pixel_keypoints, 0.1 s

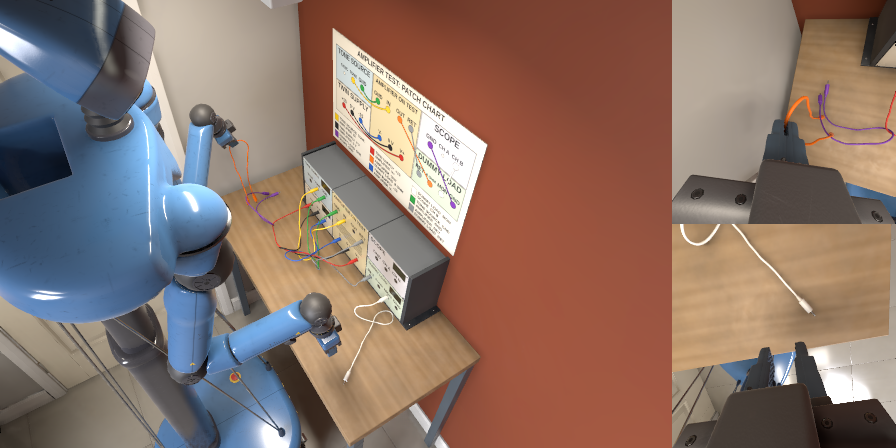R -20 336 1267, 12 61 79, 52 64 -57, 26. L -362 -287 1620, 20 18 96, 51 82 -26, 3. Base. Camera 1318, 0 -67 -74

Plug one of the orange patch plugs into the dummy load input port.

R485653500 L375349481393367483391363481 B500500500
